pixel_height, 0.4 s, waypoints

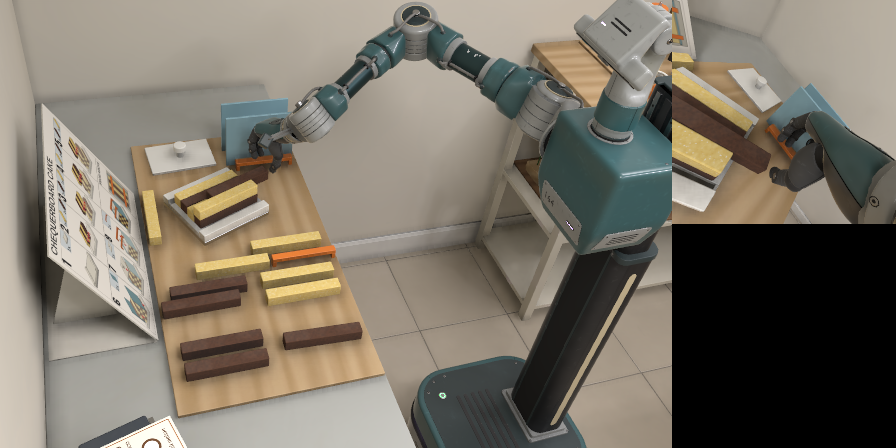R -60 1047 1307, -8 99 9, -65 -12 75, 40, tips 15 19 124, 24 74 125, 6 74 125, -10 41 66, -21 39 60. Base. Camera 1128, 7 68 73, 100 -10 0

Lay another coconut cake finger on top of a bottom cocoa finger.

R242166081503500501501t500500500i500500500m500500500r500500499l500500500 B500500500
